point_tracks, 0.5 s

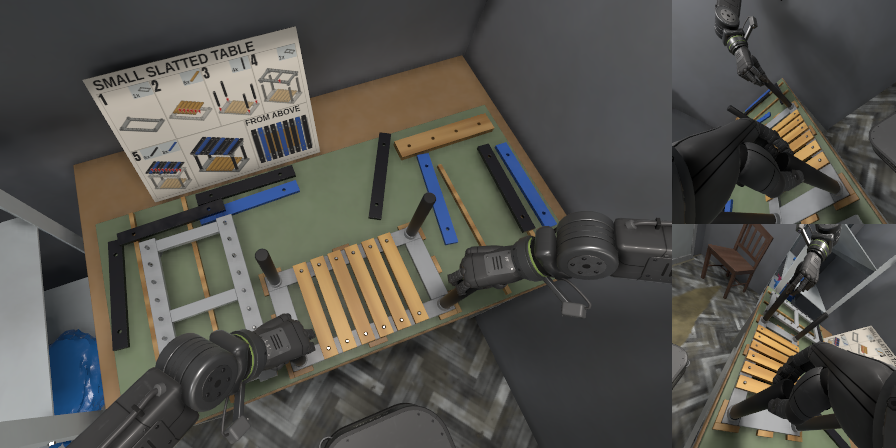R 230 107 662, 0 38 93, -100 1 0, 16, tips 11 22 104, 21 50 105, 5 53 105, -8 34 50, -18 34 45. L -69 204 615, -2 38 92, -89 41 -19, 16, tips 18 -24 104, 20 -55 105, 4 -52 105, -8 -34 50, -18 -33 45. Base. Camera 847, 2 -38 -92
0: (495.8, 266.0, 0.551)
1: (479.5, 285.2, 0.662)
2: (458.3, 285.4, 0.662)
3: (0.011, 0.022, 0.104)
4: (0.021, 0.050, 0.105)
5: (0.005, 0.053, 0.105)
6: (-0.008, 0.034, 0.050)
7: (-0.018, 0.034, 0.045)
10: (283.9, 343.9, 0.504)
11: (281.2, 356.3, 0.611)
12: (301.9, 345.4, 0.618)
13: (0.018, -0.024, 0.104)
14: (0.020, -0.055, 0.105)
15: (0.004, -0.052, 0.105)
16: (-0.008, -0.034, 0.050)
17: (-0.018, -0.033, 0.045)
base: (0.000, 0.000, 0.000)

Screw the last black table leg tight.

0: (495.7, 264.9, 0.551)
1: (473.2, 288.7, 0.659)
2: (462.6, 280.4, 0.664)
3: (0.016, 0.052, 0.093)
4: (0.018, 0.037, 0.099)
5: (0.004, 0.039, 0.098)
6: (-0.008, 0.035, 0.047)
7: (-0.018, 0.035, 0.043)
10: (285.8, 344.2, 0.504)
11: (286.9, 350.9, 0.615)
12: (299.8, 351.1, 0.615)
13: (0.011, -0.053, 0.091)
14: (0.018, -0.039, 0.099)
15: (0.005, -0.040, 0.099)
16: (-0.008, -0.035, 0.047)
17: (-0.018, -0.034, 0.043)
